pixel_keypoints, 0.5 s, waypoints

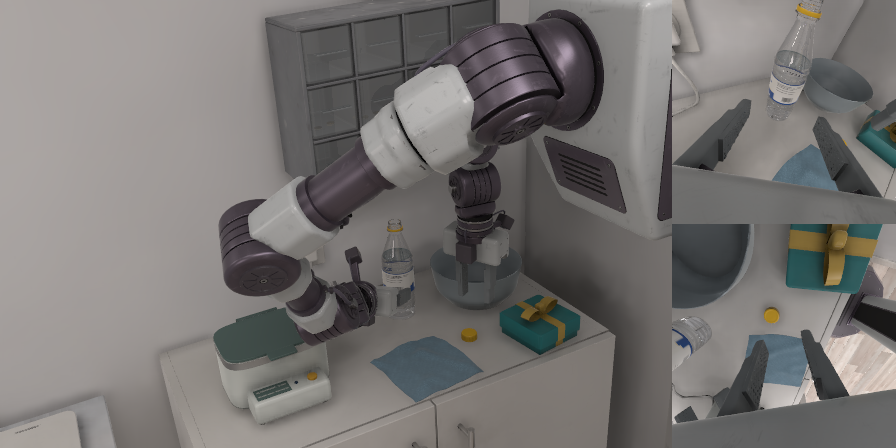R 262 136 1324, 10 90 42, 78 19 -59, 43. L 90 130 1361, 35 -3 94, 93 6 -35, 84. Camera 1607, -10 -90 -42

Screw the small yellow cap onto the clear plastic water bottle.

R630575544 L541594562
